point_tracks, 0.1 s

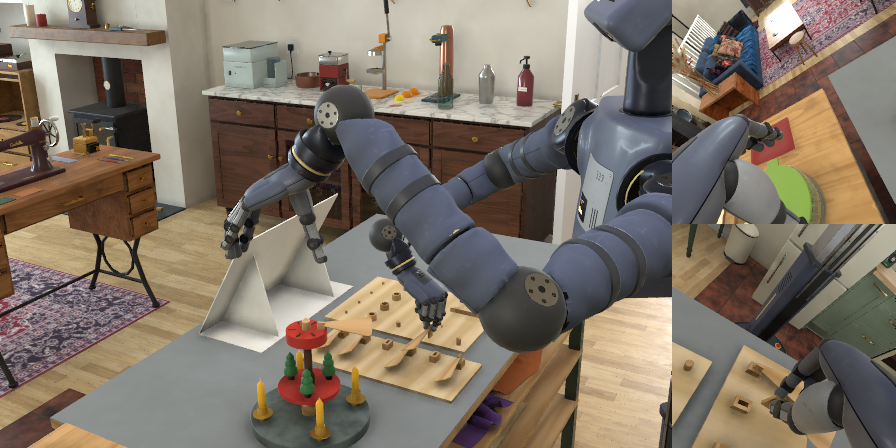R 207 221 1770, 3 93 35, 79 19 -58, 0, tips 15 40 125, 16 56 125, 7 44 67, -10 40 59, -21 40 53. L -77 36 1091, 3 94 35, 94 10 -34, 96, tips 15 12 123, 21 -106 124, 4 -106 125, -13 -107 122, -28 -104 102. Base. Camera 930, -3 -94 -35
0: (429.3, 273.9, 1.728)
1: (425.0, 322.5, 1.776)
2: (432.8, 324.9, 1.764)
3: (0.015, 0.040, 0.125)
4: (0.016, 0.056, 0.125)
5: (0.007, 0.044, 0.067)
6: (-0.010, 0.040, 0.059)
7: (-0.021, 0.040, 0.053)
10: (273.4, 164.0, 1.050)
11: (318.2, 253.9, 1.072)
12: (240.2, 244.7, 1.111)
13: (0.015, 0.012, 0.123)
14: (0.021, -0.106, 0.124)
15: (0.004, -0.106, 0.125)
16: (-0.013, -0.107, 0.122)
17: (-0.028, -0.104, 0.102)
base: (0.000, 0.000, 0.000)

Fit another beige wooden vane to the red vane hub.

0: (417.3, 263.3, 1.702)
1: (415.0, 312.4, 1.753)
2: (421.5, 315.4, 1.738)
3: (0.016, 0.050, 0.122)
4: (0.017, 0.048, 0.123)
5: (0.007, 0.044, 0.064)
6: (-0.010, 0.041, 0.057)
7: (-0.021, 0.041, 0.051)
10: (273.2, 164.2, 1.049)
11: (318.0, 254.1, 1.071)
12: (240.0, 244.9, 1.111)
